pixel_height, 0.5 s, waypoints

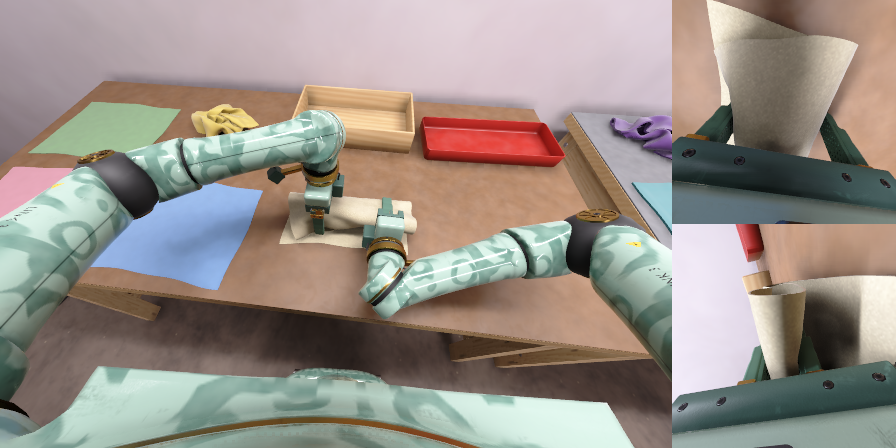R 110 436 319, 14 27 95, -3 96 -27, 24. L -31 460 328, -1 100 0, 12 0 99, 89. Base. Camera 479, 0 84 54, 100 0 0

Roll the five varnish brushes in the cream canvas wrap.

R384208043500500500497 L322211019500500500493 B500500500
